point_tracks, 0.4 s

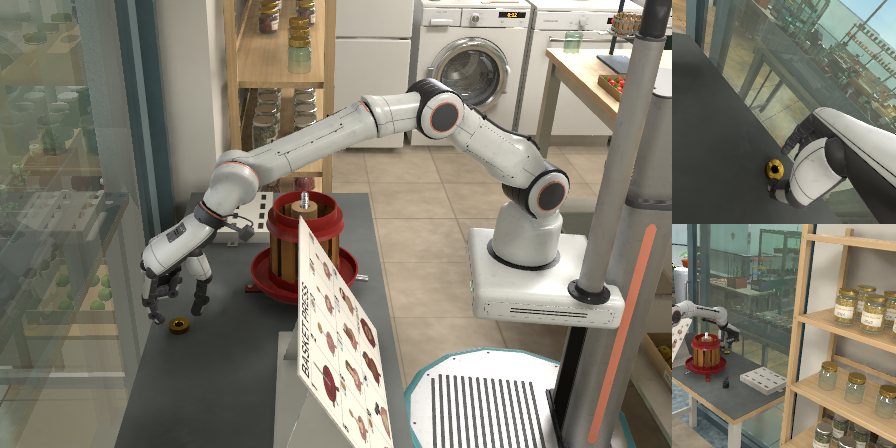R -308 170 1366, -3 87 49, -92 17 -35, 30, tips 21 31 176, 22 102 178, 9 62 105, -14 57 94, -31 55 85. Base. Camera 870, 2 -87 -49
0: (171.6, 258.1, 1.307)
1: (189.6, 307.7, 1.375)
2: (163.9, 313.0, 1.357)
3: (0.021, 0.031, 0.176)
4: (0.022, 0.102, 0.178)
5: (0.009, 0.062, 0.105)
6: (-0.014, 0.057, 0.094)
7: (-0.031, 0.055, 0.085)
base: (0.000, 0.000, 0.000)

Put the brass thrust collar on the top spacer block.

0: (172.9, 266.9, 1.321)
1: (190.7, 315.5, 1.389)
2: (165.1, 320.9, 1.371)
3: (0.021, 0.031, 0.177)
4: (0.021, 0.103, 0.178)
7: (-0.030, 0.055, 0.085)
